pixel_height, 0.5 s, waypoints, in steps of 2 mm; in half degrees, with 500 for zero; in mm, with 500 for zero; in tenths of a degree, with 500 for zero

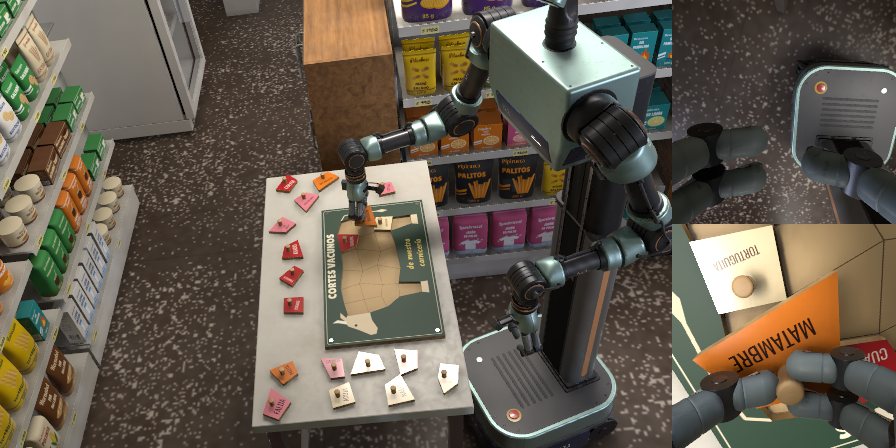R -104 1486 1523, 1 100 -2, -29 -2 -96, 3, tips 0 -11 129, 12 9 130, -12 9 131. L 276 1475 1016, 0 100 -1, -34 0 94, 18, tips 0 18 129, 12 -17 131, -12 -17 131. Base. Camera 2375, -9 70 71, 99 12 0

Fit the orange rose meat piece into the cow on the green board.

R379238444500501500497t500500500i500499500m500500500 L519342449500501500501t500500500i500500500m500500500 B500500500
